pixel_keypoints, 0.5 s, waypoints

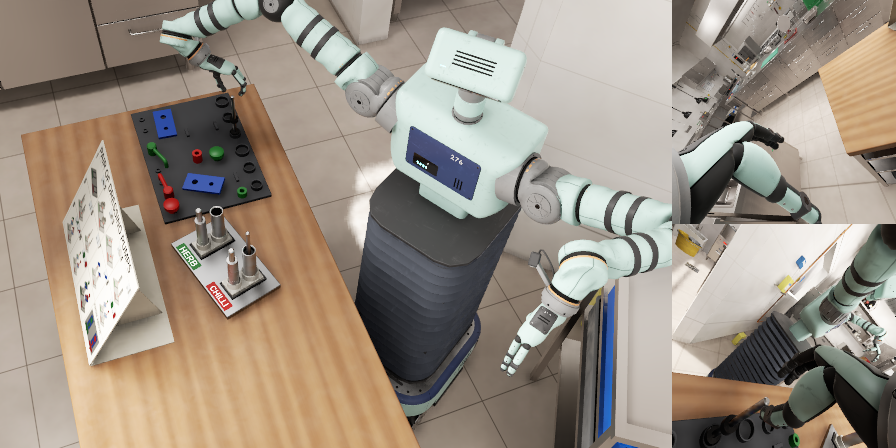R -274 -357 1931, 16 64 75, 94 14 -32, 40, tips 13 13 105, 18 66 105, 3 66 105. L 334 227 1321, -6 59 80, 62 -61 50, 81, tips 13 10 103, 18 -89 104, 3 -90 105. Base. Camera 1544, 6 -59 -81

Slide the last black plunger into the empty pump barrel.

R384255511388307510404310512t500507500i500494500m500493500 L701637500
